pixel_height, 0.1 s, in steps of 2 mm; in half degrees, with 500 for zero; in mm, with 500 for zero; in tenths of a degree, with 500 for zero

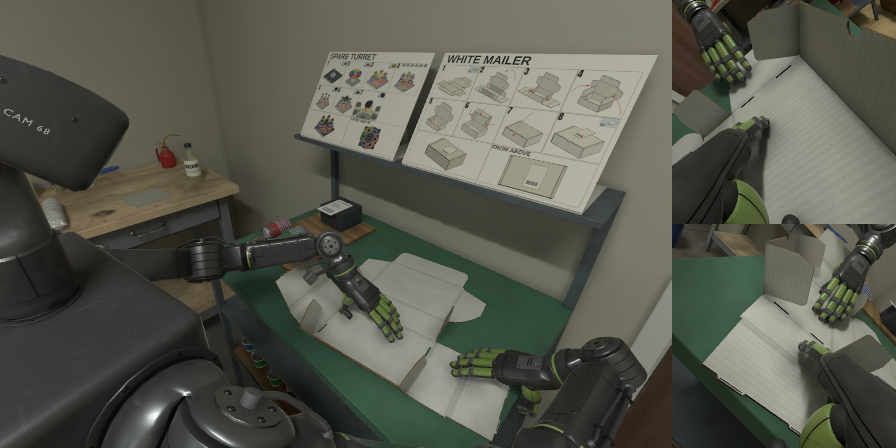R 319 628 405, -5 100 6, -81 -7 59, 96, tips 16 18 106, 26 140 100, 4 149 106, -17 142 101, -37 122 87. L 51 624 609, -3 100 5, -82 -5 58, 96, tips 16 -18 106, 26 -140 100, 4 -151 103, -17 -142 101, -37 -121 87. Base. Camera 1501, -1 48 88, 100 1 0

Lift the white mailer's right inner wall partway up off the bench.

R497399436500500500499t500500500i500500500m500500500r500500500l500500500 L357328429500499504500t500500500m498510509r500500501 B500500500
